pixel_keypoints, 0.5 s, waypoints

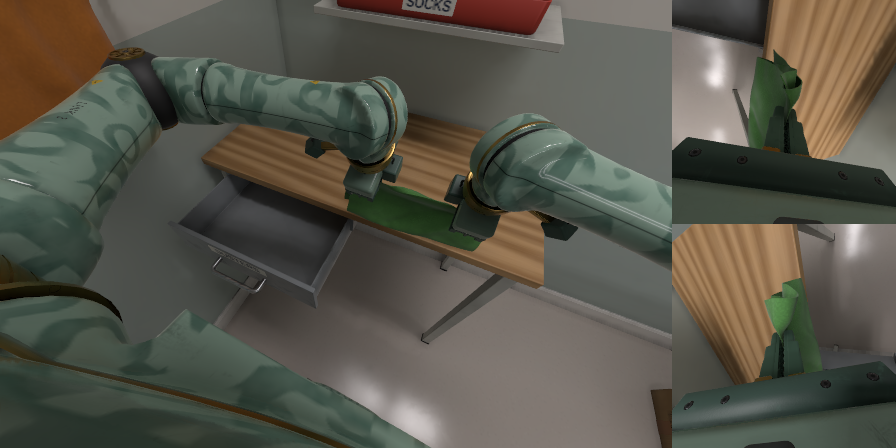R 223 -19 448, 20 19 96, -39 92 -10, 3. L 75 -78 492, 20 20 96, 40 -91 11, 3. Base. Head 26 54. Camera 1300, 0 -58 -81

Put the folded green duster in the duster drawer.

R653443489628470493623492489 L534387490540426493534446489 B500500500
